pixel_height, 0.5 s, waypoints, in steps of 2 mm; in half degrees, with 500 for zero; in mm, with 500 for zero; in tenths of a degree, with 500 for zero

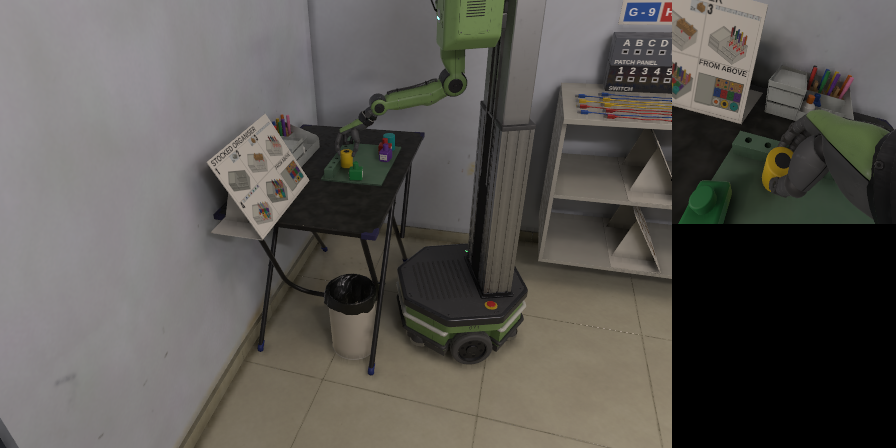R -10 852 1884, -15 94 -31, -90 0 43, 40, tips 15 18 124, 24 73 125, 6 74 125, -10 41 62. Base. Camera 1628, -3 53 85, 100 6 0

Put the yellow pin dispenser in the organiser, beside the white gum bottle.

R345145403500500500485t502522495i499488497m500488497r500501494 B500500500
